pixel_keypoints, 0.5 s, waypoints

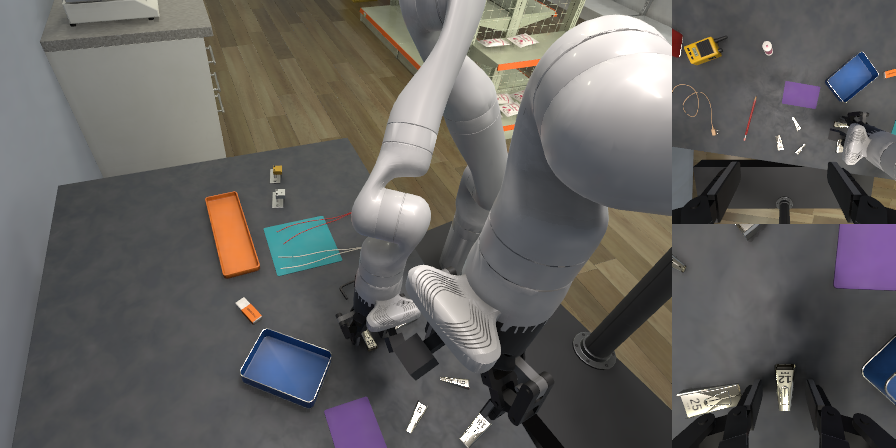R 63 204 794, -4 70 72, -93 23 -27, 46. L 134 152 444, -4 69 72, -47 -65 60, 85. Camera 736, 3 -70 -72

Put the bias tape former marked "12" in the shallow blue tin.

R539605501540655495524663506 L659618500
